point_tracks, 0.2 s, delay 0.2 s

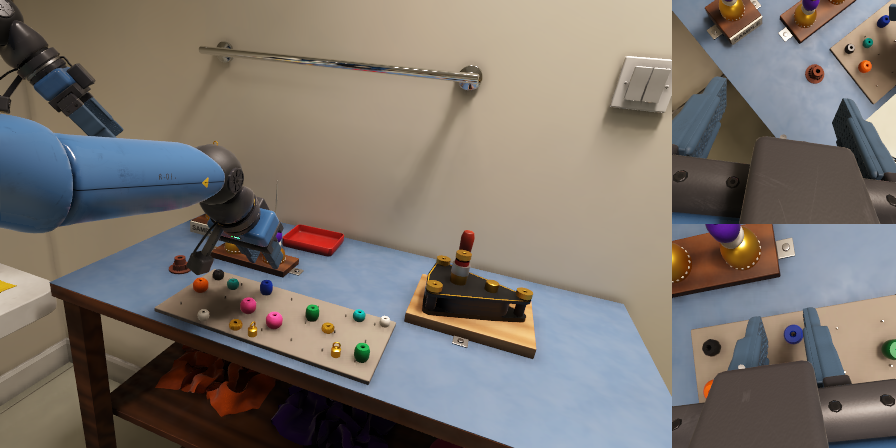R -121 54 715, 16 52 84, 93 22 -31, 33. L -403 -160 752, 52 69 51, 36 36 -86, 94. Camera 399, 10 -93 -36
0: (239.4, 217.3, 0.615)
1: (250.4, 251.1, 0.723)
2: (277.7, 258.6, 0.707)
10: (51.0, 75.6, 0.691)
11: (105.6, 139.8, 0.703)
12: (112.2, 128.2, 0.801)

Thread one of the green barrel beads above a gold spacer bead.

0: (285.8, 246.1, 0.571)
1: (290.1, 277.4, 0.680)
2: (320.2, 286.0, 0.664)
10: (50.8, 75.4, 0.691)
11: (105.5, 139.7, 0.703)
12: (112.1, 128.0, 0.801)
